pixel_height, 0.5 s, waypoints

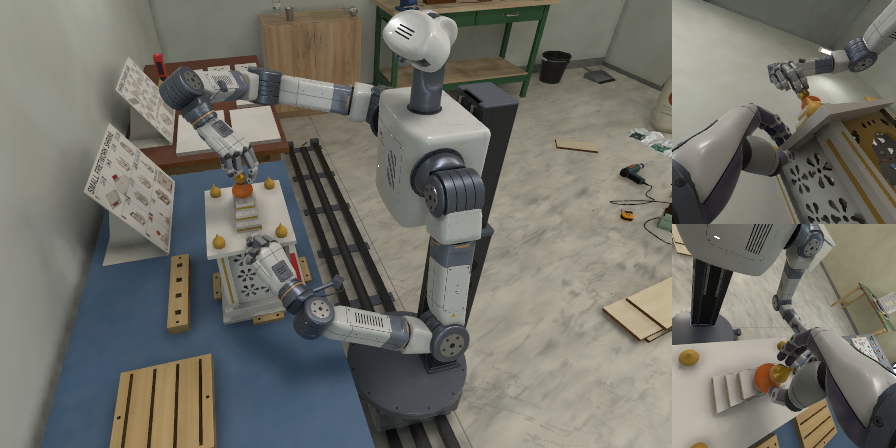R -236 540 861, 0 100 -1, 89 0 -46, 39, tips 15 20 124, 24 74 125, 6 74 125, -10 40 67, -22 39 59. L -197 663 739, -68 26 69, 18 97 -19, 7, tips 16 -39 124, 25 -61 125, 8 -61 124, -10 -43 56, -22 -42 51. Base. Camera 895, -1 63 78, 100 1 0

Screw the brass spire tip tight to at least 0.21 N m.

R239174355501470500494t500504500i500496500m500496500r500500500l500500500 L254247232500500500493t504466482i497514495m498515493r500500500l500500500 B500500500
